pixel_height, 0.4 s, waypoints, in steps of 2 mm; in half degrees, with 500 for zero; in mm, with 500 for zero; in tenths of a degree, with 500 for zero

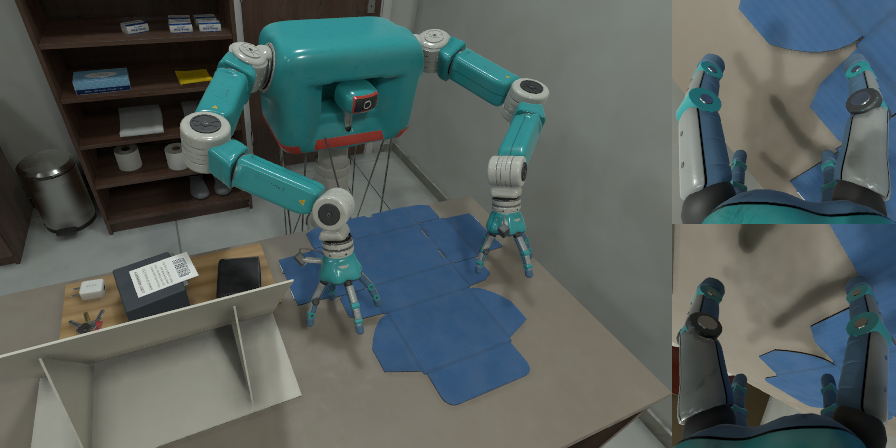R 58 670 511, 15 91 -39, 93 0 37, 126, tips 0 -73 123, 74 0 123, 0 72 123, -72 0 123. L 434 670 669, 15 91 -39, -93 0 -37, 126, tips 0 73 123, 73 0 123, 0 -73 123, -73 0 123. Base. Camera 1531, 4 65 76, 100 -6 0

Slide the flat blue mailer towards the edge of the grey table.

R344311430499500500500t500500500i498500500r500500500 L503261430500500500500r496500499 B487500500
